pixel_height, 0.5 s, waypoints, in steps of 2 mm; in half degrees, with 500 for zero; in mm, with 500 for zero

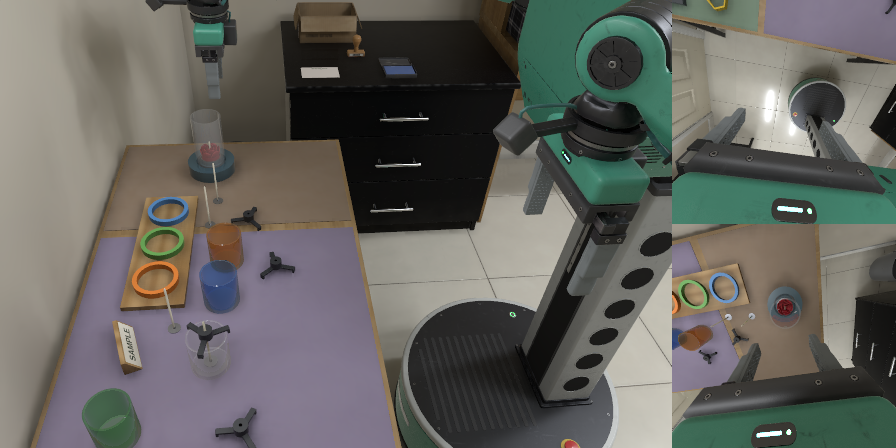R -208 489 951, -2 100 0, -10 0 99, 71. L 244 382 418, 0 100 0, -10 0 99, 110. Camera 1549, 2 66 75, 100 -4 0

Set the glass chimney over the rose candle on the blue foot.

R230078534500500500500 L555240583500500500500
